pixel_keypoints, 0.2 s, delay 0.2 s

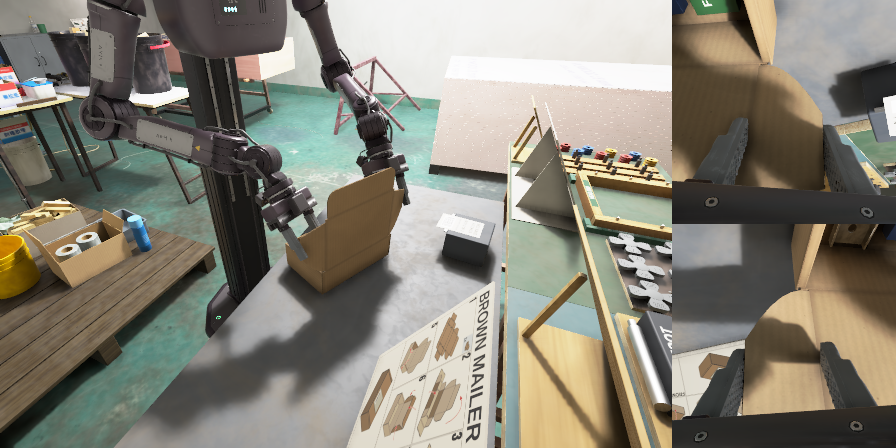R -52 49 734, 49 86 13, 61 -44 66, 56. L 156 -53 881, 30 95 0, 87 -27 41, 55. Base. Camera 605, 0 -83 -56

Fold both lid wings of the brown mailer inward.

R454450534463533533485520502 L533405491559461505546473502 B500500500
